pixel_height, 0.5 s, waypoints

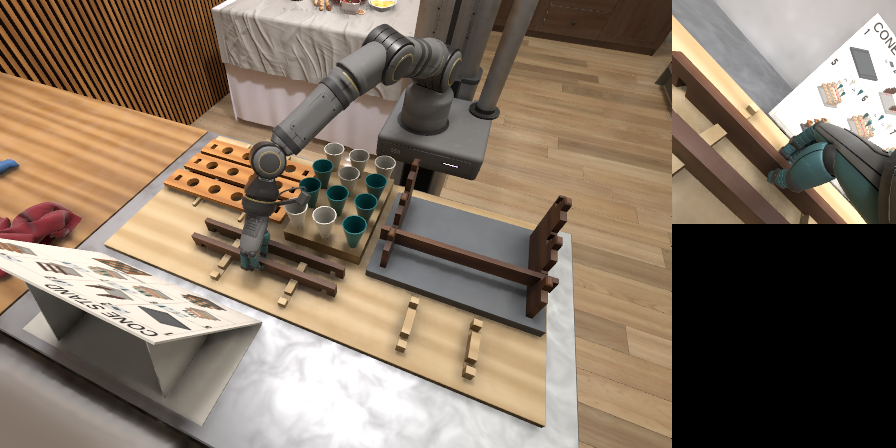R -154 595 394, 0 100 0, -39 0 -92, 7, tips 12 30 105, 18 49 105, 3 49 105. Base. Camera 636, 1 77 64, 100 -1 0

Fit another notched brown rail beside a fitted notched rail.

R258255062500500500493t500519493i500493498m501492497 B500500500
